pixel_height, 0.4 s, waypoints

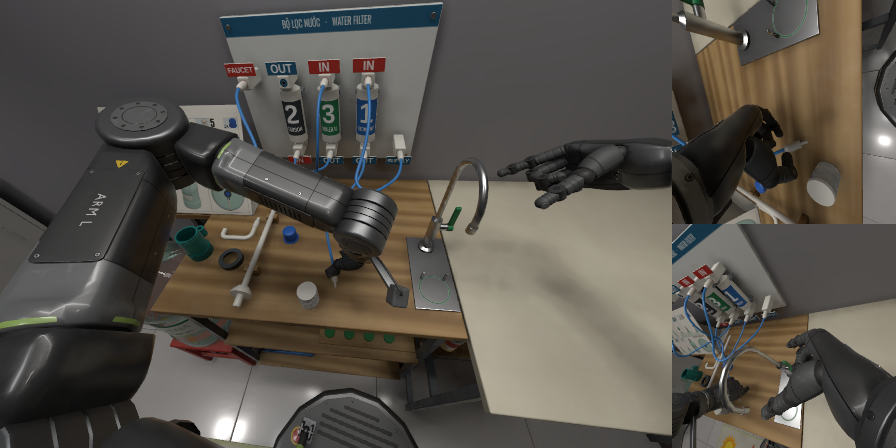R 280 240 279, -86 52 -3, 14 28 95, 72, tips 15 -12 123, 15 106 124, 6 44 74, -10 40 66, -21 39 60. L -16 435 247, -61 79 3, -67 -50 -55, 15, tips 17 -26 106, 17 -68 107, 6 -43 74, -10 -41 66, -22 -40 59. Base. Head 18 39. Camera 484, -4 75 66, 100 6 0

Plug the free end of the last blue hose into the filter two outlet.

R521184244500500500499t500500500i500500500m500500500r500500500l500500500 L338272036500501500501t500500500i500499500m500500500r500500500l500500500 B500500500
